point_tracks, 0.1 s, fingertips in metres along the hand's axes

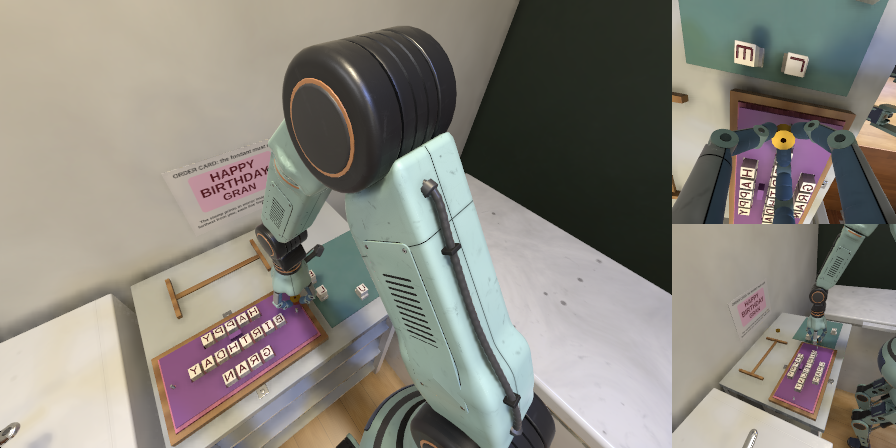R -104 187 709, -1 67 74, 28 71 -64, 20, tips 0 -17 146, 15 9 146, -16 9 146. Base. Camera 1544, 0 -68 -73
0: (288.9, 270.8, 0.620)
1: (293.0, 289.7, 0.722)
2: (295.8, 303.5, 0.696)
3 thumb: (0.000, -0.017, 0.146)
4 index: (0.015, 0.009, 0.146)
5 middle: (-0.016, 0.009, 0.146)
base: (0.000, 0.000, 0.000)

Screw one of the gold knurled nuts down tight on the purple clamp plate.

0: (286.7, 278.3, 0.611)
1: (291.0, 299.7, 0.706)
2: (294.0, 308.1, 0.691)
3 thumb: (0.000, -0.002, 0.138)
4 index: (-0.004, -0.003, 0.133)
5 middle: (0.003, -0.003, 0.134)
